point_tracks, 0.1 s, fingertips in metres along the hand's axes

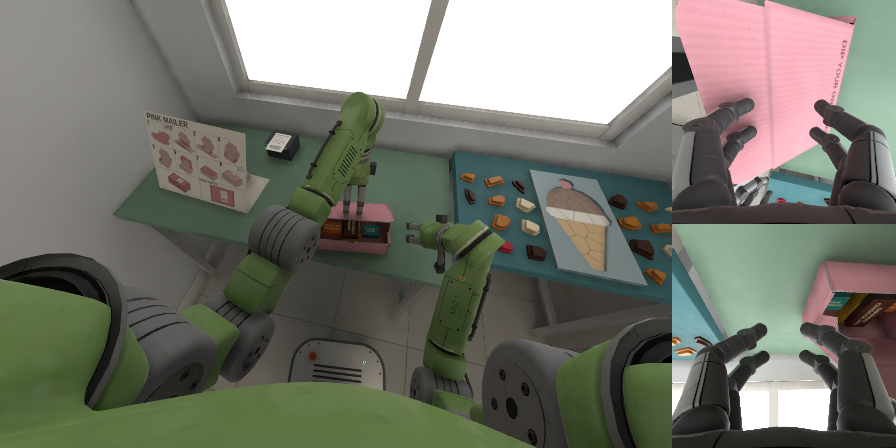R 253 21 687, -2 -7 100, -100 0 -2, 36, tips 19 -26 147, 18 26 146, -18 26 146, -18 -26 147. L 52 -69 690, -2 64 77, 10 -76 64, 66, tips 19 41 147, 18 -41 147, -18 -41 146, -18 41 147. Base. Head 6 58. Camera 1562, 0 -53 -85
0: (440.0, 235.4, 0.567)
1: (430.2, 230.2, 0.687)
2: (411.4, 230.2, 0.686)
3 thumb: (0.019, -0.026, 0.147)
4 index: (0.018, 0.026, 0.146)
5 middle: (-0.018, 0.026, 0.146)
6 ring: (-0.018, -0.026, 0.147)
10: (355.9, 166.0, 0.598)
11: (353.3, 189.9, 0.718)
12: (351.7, 210.2, 0.662)
13 thumb: (0.019, 0.041, 0.147)
14 index: (0.018, -0.041, 0.147)
15 middle: (-0.018, -0.041, 0.146)
16 ring: (-0.018, 0.041, 0.147)
base: (0.000, 0.000, 0.000)
head: (0.106, 1.011)

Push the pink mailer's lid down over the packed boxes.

0: (440.1, 235.4, 0.567)
1: (430.3, 230.2, 0.687)
2: (411.3, 230.2, 0.686)
3 thumb: (0.019, -0.026, 0.146)
10: (355.8, 166.3, 0.600)
11: (353.1, 189.9, 0.719)
12: (351.6, 210.3, 0.664)
13 thumb: (0.019, 0.042, 0.147)
14 index: (0.018, -0.042, 0.147)
15 middle: (-0.018, -0.043, 0.147)
16 ring: (-0.018, 0.041, 0.146)
